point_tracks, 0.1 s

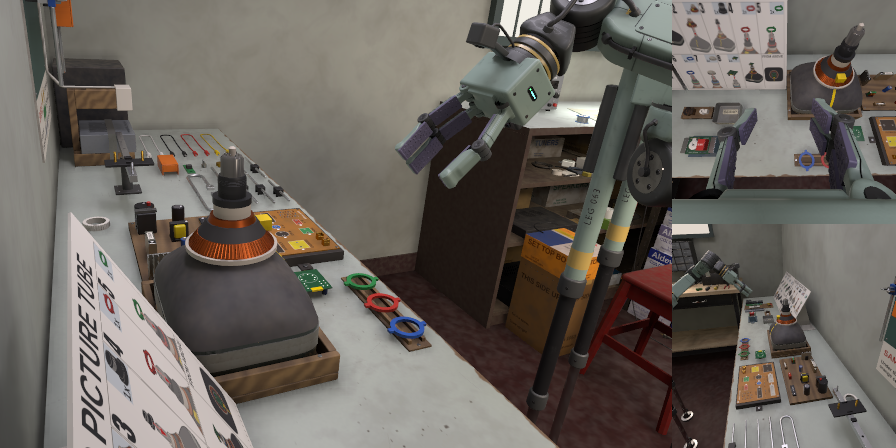R 111 -71 598, -70 71 -2, -41 -38 83, 68. Base. Camera 1209, 8 -92 -38
0: (504.6, 86.9, 0.601)
1: (455.4, 172.4, 0.561)
2: (411.6, 151.0, 0.635)
base: (0.000, 0.000, 0.000)

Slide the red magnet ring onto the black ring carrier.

0: (492.0, 117.5, 0.641)
1: (436.2, 196.7, 0.610)
2: (405.4, 173.6, 0.688)
